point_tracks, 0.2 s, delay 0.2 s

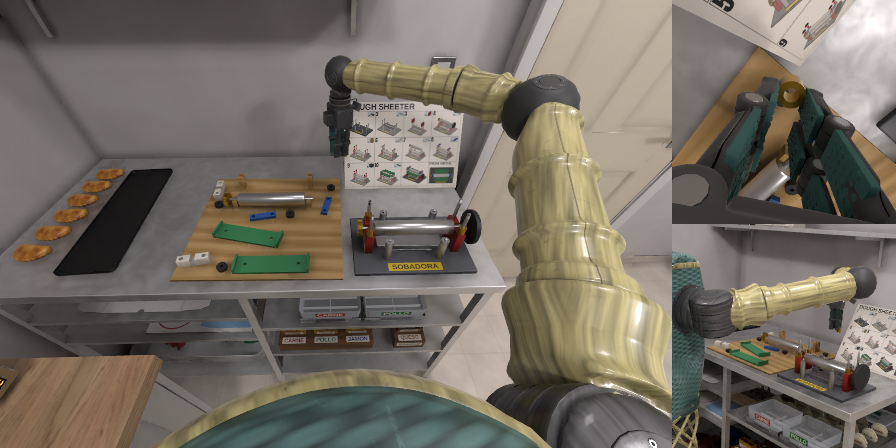R 11 -251 911, 0 70 72, 41 66 -63, 20. Base. Head -19 45. Camera 1498, 0 -70 -71
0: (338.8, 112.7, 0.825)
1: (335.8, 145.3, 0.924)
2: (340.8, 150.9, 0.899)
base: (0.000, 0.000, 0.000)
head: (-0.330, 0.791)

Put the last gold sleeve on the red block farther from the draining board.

0: (357.1, 107.1, 0.779)
1: (350.5, 143.9, 0.869)
2: (359.2, 146.3, 0.859)
